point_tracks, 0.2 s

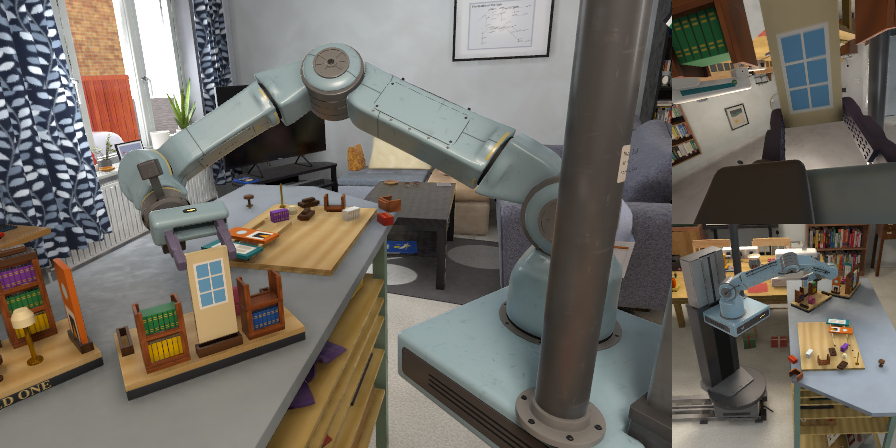R -198 46 601, 47 63 -62, 87 -18 47, 54. Camera 393, -4 -95 -32
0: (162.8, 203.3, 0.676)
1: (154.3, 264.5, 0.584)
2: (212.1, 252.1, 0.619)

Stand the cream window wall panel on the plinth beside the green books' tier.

0: (163.5, 208.0, 0.677)
1: (157.6, 269.3, 0.587)
2: (210.8, 257.6, 0.619)
